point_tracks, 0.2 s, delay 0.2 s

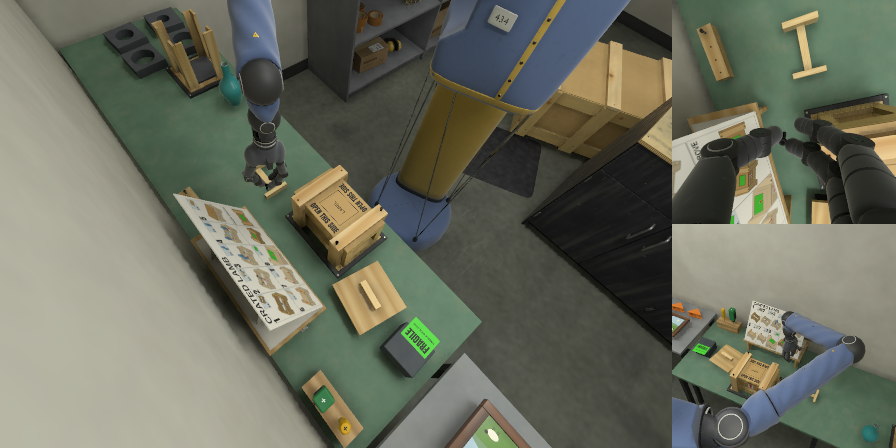R -219 -134 940, -19 45 87, 90 -27 33, 9, tips 0 -14 176, 15 23 178, -15 13 176. Base. Camera 1059, 6 -43 -90
0: (264.2, 155.1, 0.836)
1: (260.2, 181.0, 0.936)
2: (269.3, 179.0, 0.945)
3: (0.000, -0.014, 0.176)
4: (0.015, 0.023, 0.178)
5: (-0.015, 0.013, 0.176)
base: (0.000, 0.000, 0.000)

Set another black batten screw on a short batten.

0: (282.7, 154.8, 0.819)
1: (280.0, 182.8, 0.919)
2: (286.4, 177.9, 0.930)
3: (0.000, -0.012, 0.176)
5: (-0.015, 0.011, 0.176)
